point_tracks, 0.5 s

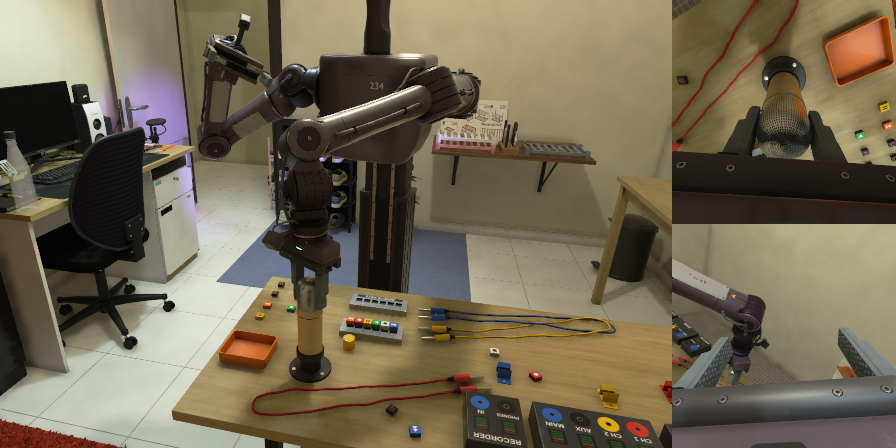R -193 -314 931, 30 44 -84, -84 -29 -46, 110. L -48 133 843, -1 92 38, -73 -27 63, 48. Base. Camera 607, 1 -93 -38
0: (233.2, 60.0, 1.032)
1: (269.0, 82.3, 0.961)
2: (209.2, 53.7, 0.901)
10: (308.1, 236.0, 0.797)
11: (296.4, 288.8, 0.864)
12: (321.8, 302.5, 0.821)
base: (0.000, 0.000, 0.000)

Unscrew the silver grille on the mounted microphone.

0: (233.1, 60.2, 1.032)
1: (268.9, 82.6, 0.960)
2: (209.1, 53.9, 0.901)
10: (309.0, 237.0, 0.796)
11: (296.8, 292.2, 0.856)
12: (323.7, 300.5, 0.830)
